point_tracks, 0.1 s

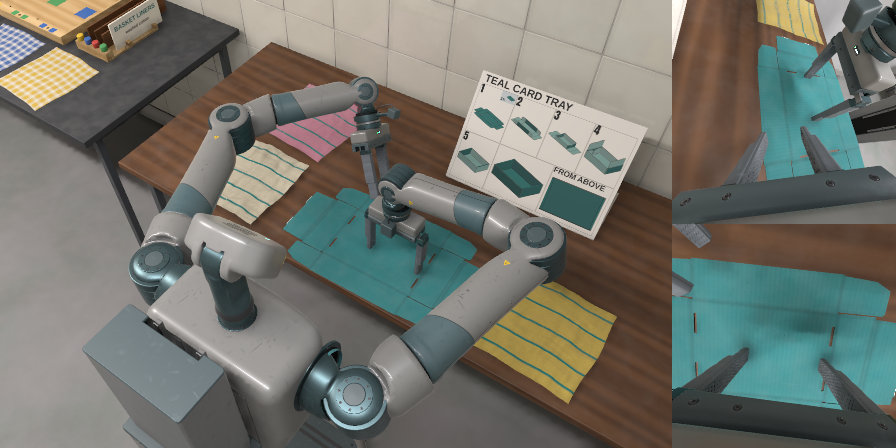R 146 78 1546, 4 64 77, 80 44 -40, 128. L 118 -87 1618, 20 95 24, -51 31 -80, 60. Base. Camera 1257, -4 -64 -77
0: (395.2, 223.7, 1.454)
1: (369.0, 241.1, 1.576)
2: (419.0, 268.2, 1.516)
10: (371.6, 144.6, 1.590)
11: (372.9, 193.9, 1.586)
12: (387.0, 185.8, 1.650)
base: (0.000, 0.000, 0.000)

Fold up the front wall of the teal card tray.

0: (392.2, 228.3, 1.451)
1: (366.3, 245.3, 1.573)
2: (416.1, 272.9, 1.512)
10: (371.7, 144.7, 1.590)
11: (373.0, 193.9, 1.586)
12: (387.0, 185.9, 1.650)
